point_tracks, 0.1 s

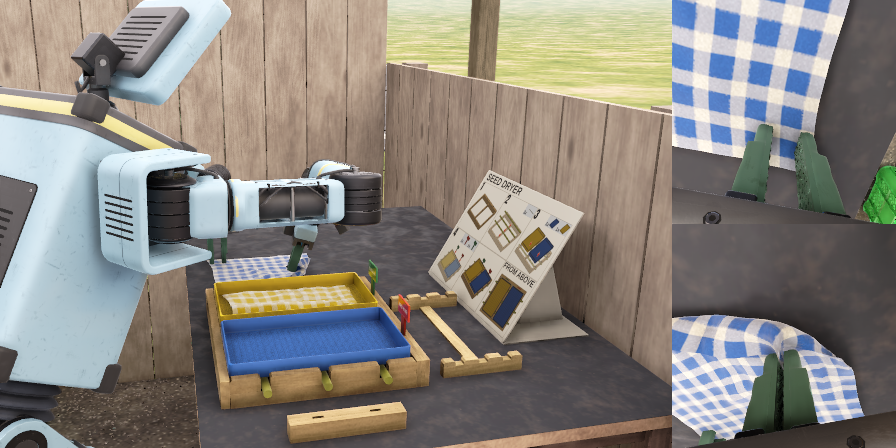R -102 97 1643, -30 88 36, 6 39 -92, 3. L -303 91 1795, 0 96 28, -98 6 -21, 19. Base. Camera 600, 1 -96 -28
0: (306.2, 218.9, 1.600)
1: (291.5, 262.0, 1.653)
2: (291.6, 266.3, 1.632)
10: (214.6, 213.2, 1.762)
11: (209.1, 258.9, 1.791)
12: (224.7, 257.8, 1.799)
base: (0.000, 0.000, 0.000)

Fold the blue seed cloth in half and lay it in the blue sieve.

0: (319.0, 225.5, 1.600)
1: (298.2, 265.2, 1.656)
2: (298.2, 270.0, 1.635)
10: (210.9, 213.5, 1.770)
11: (205.2, 258.9, 1.799)
12: (220.8, 257.8, 1.808)
